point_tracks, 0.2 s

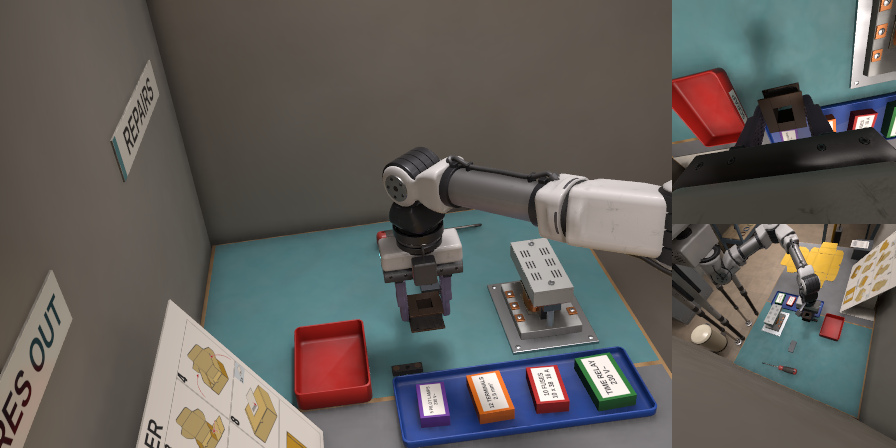R 131 125 1085, 13 83 54, 99 -14 -2, 50. Base. Camera 785, -13 -84 -53
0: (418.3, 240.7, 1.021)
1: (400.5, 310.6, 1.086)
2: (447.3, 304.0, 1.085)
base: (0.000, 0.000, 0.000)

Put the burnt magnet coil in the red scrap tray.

0: (372.8, 255.5, 1.012)
1: (359.1, 325.0, 1.077)
2: (402.9, 318.9, 1.075)
